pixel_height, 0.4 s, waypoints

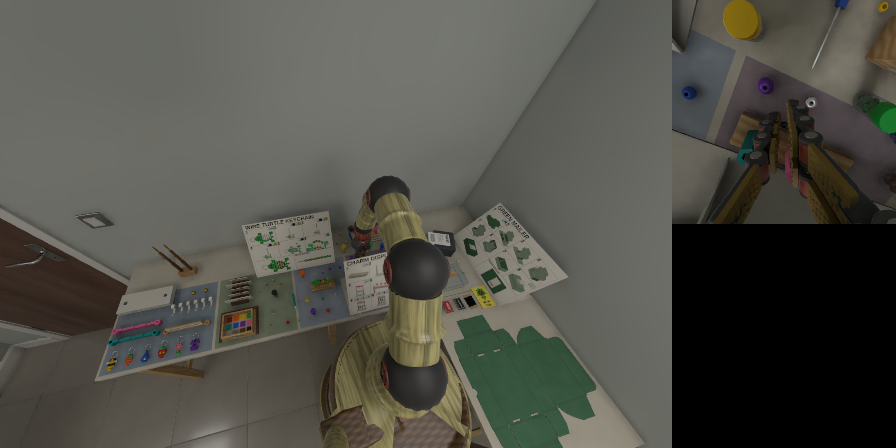R 125 1069 600, 0 100 0, 76 0 65, 7. Base. Camera 1111, 0 79 61, 100 0 0

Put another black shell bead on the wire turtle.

R347254105500467500498 B500500500
